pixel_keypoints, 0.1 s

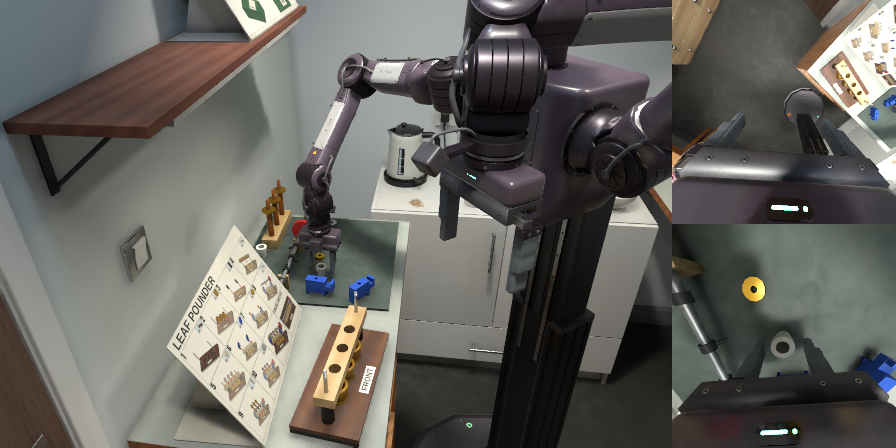R -42 122 1509, 4 85 52, 96 11 -25, 55. L 168 35 614, 4 85 52, -45 -45 77, 110. Base. Camera 930, -4 -85 -52

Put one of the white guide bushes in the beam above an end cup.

R482509500478560497491563503 B500500500
